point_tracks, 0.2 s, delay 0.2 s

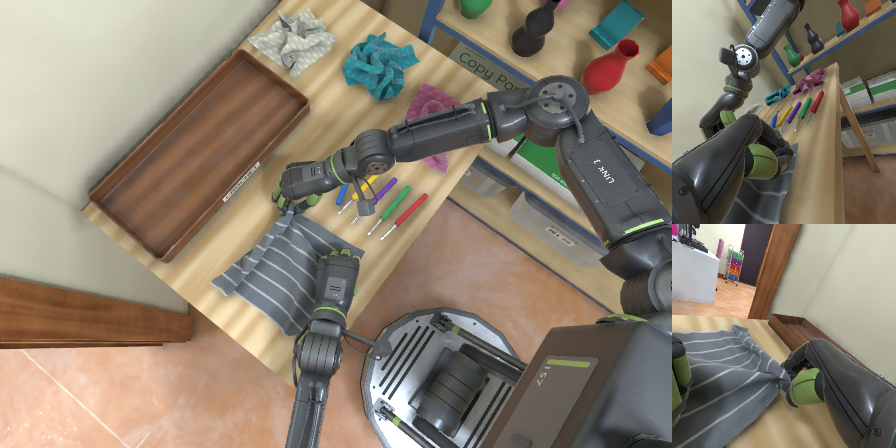R -90 -26 926, -31 49 82, -95 -7 -31, 0, tips 15 44 122, 21 57 125, 4 54 124, -13 52 122, -27 53 109. L 33 84 928, 16 -17 97, -13 97 19, 0, tips 15 -45 123, 21 -53 126, 4 -50 125, -13 -47 122, -28 -49 109. Base. Camera 933, 1 -25 -97
0: (305.7, 176.6, 0.827)
1: (295.4, 210.8, 0.929)
2: (285.8, 210.0, 0.922)
3: (0.015, 0.044, 0.122)
4: (0.021, 0.057, 0.125)
5: (0.004, 0.054, 0.124)
6: (-0.013, 0.052, 0.122)
7: (-0.027, 0.053, 0.109)
10: (342.8, 281.9, 0.811)
11: (350.4, 269.0, 0.930)
12: (351.8, 259.6, 0.926)
13: (0.015, -0.045, 0.123)
14: (0.021, -0.053, 0.126)
15: (0.004, -0.050, 0.125)
16: (-0.013, -0.047, 0.122)
17: (-0.028, -0.049, 0.109)
base: (0.000, 0.000, 0.000)

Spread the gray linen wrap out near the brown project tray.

0: (302.5, 175.5, 0.831)
1: (287.7, 206.1, 0.933)
2: (278.2, 203.7, 0.927)
3: (0.017, 0.052, 0.119)
4: (0.020, 0.049, 0.122)
7: (-0.027, 0.054, 0.109)
10: (342.7, 281.7, 0.811)
11: (350.4, 268.9, 0.930)
12: (351.7, 259.4, 0.926)
13: (0.017, -0.056, 0.119)
14: (0.020, -0.046, 0.123)
15: (0.004, -0.047, 0.123)
